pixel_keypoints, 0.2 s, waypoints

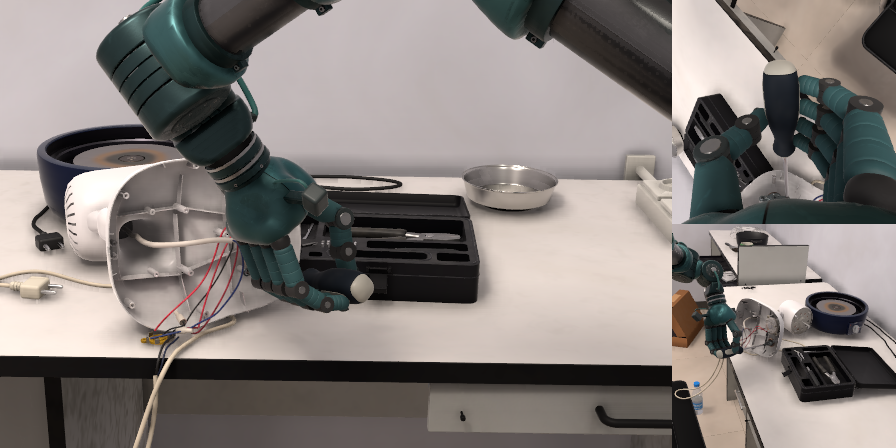R -7 57 1075, 54 73 42, -63 68 -38, 24, tips 0 -23 145, 35 19 146, 12 20 146, -12 18 146, -35 16 146. Camera 510, 2 -94 -33

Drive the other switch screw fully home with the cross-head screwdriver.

R426448503502566499483595504t500528487i500487496m500486495r500490497l500488495
